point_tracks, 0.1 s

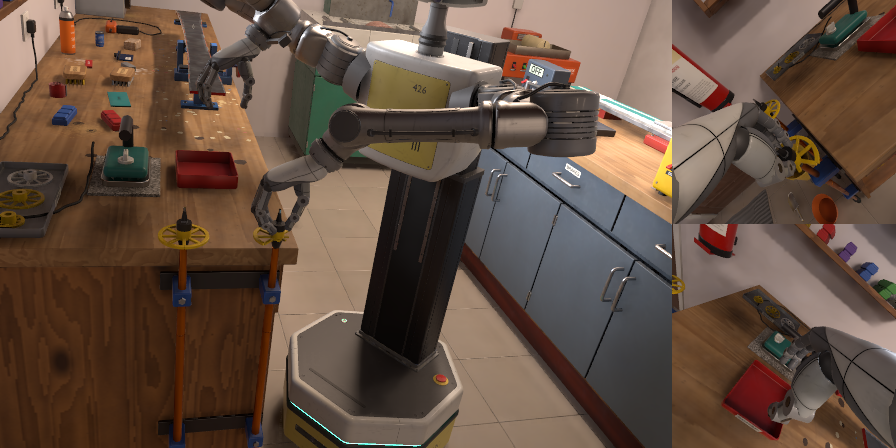R -250 -278 1368, -14 89 44, -93 3 -36, 63, tips 12 11 134, 25 90 135, 6 91 135, -11 91 131. L -104 -2 1110, -14 89 44, 98 8 16, 17, tips 16 -36 133, 26 -69 135, 7 -68 135, -11 -65 131. Base. Camera 1450, 14 -89 -44
0: (229.1, 48.2, 1.315)
1: (243.9, 102.2, 1.383)
2: (207.6, 100.7, 1.353)
3: (0.012, 0.011, 0.134)
4: (0.025, 0.090, 0.135)
5: (0.006, 0.091, 0.135)
6: (-0.011, 0.091, 0.131)
10: (286.2, 161.8, 1.057)
11: (289.1, 222.8, 1.113)
12: (269.3, 221.2, 1.107)
13: (0.016, -0.036, 0.133)
14: (0.026, -0.069, 0.135)
15: (0.007, -0.068, 0.135)
16: (-0.011, -0.065, 0.131)
base: (0.000, 0.000, 0.000)

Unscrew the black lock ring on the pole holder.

0: (229.2, 48.2, 1.315)
1: (243.9, 102.1, 1.383)
2: (207.7, 100.6, 1.353)
3: (0.012, 0.012, 0.134)
10: (286.2, 161.6, 1.057)
11: (285.0, 221.7, 1.114)
12: (273.6, 222.0, 1.106)
13: (0.019, -0.067, 0.119)
14: (0.023, -0.047, 0.127)
15: (0.006, -0.057, 0.131)
16: (-0.011, -0.063, 0.131)
base: (0.000, 0.000, 0.001)
